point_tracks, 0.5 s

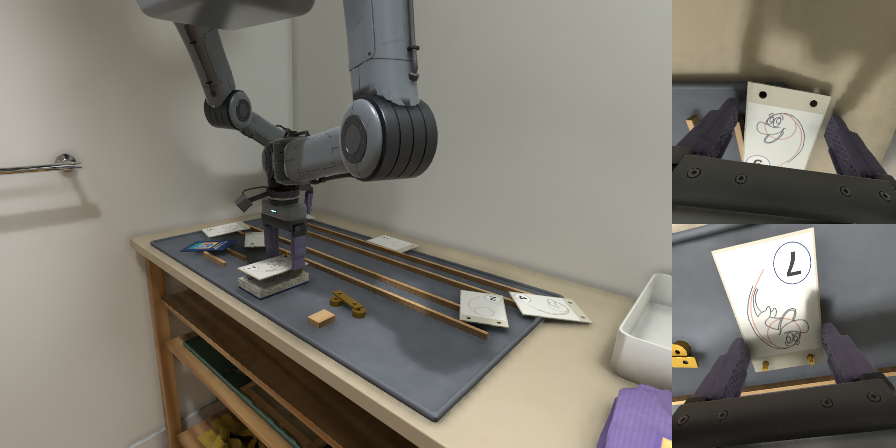R -109 72 860, -1 96 28, -70 -21 68, 79. L -145 -47 1395, -8 98 21, 84 -4 54, 94. Base. Camera 372, 1 -96 -28
0: (282.5, 202.1, 0.826)
1: (298.7, 263.1, 0.826)
2: (270.3, 250.9, 0.894)
10: (295.3, 175.0, 1.370)
11: (307.5, 209.2, 1.426)
12: (278.1, 210.0, 1.364)
base: (0.000, 0.000, 0.000)

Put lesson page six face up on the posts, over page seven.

0: (282.9, 209.1, 0.831)
1: (297.6, 269.2, 0.833)
2: (271.8, 257.6, 0.896)
10: (295.3, 175.0, 1.369)
11: (307.5, 209.1, 1.425)
12: (278.1, 210.0, 1.363)
